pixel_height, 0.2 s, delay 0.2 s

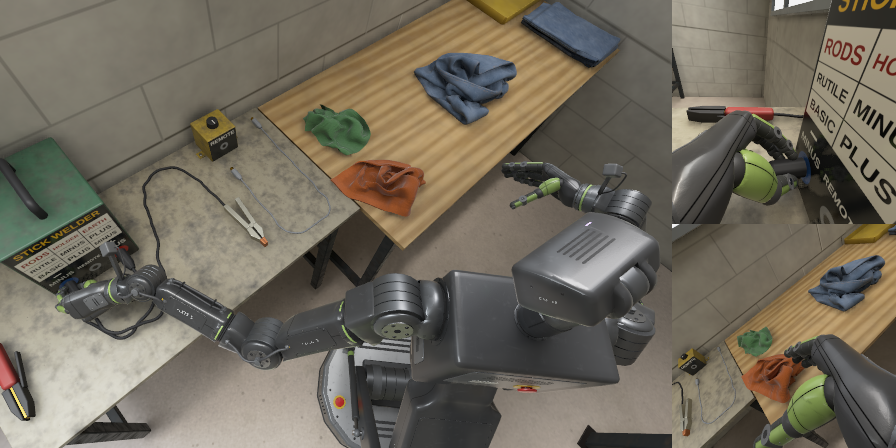R 504 688 494, -85 53 4, 14 15 98, 96, tips 15 -12 123, 21 106 124, 4 106 125, -13 107 122, -28 104 102. L -499 955 284, -63 67 39, 65 18 74, 15, tips 11 -29 125, 25 -57 125, 5 -62 127, -10 -43 55, -22 -42 51. Base. Camera 1022, 12 88 46, 99 -13 0

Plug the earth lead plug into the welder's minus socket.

R510184334500500500500 L071286068500500501485t512445467i493525488m499530483r500500500l500500500 B500500500
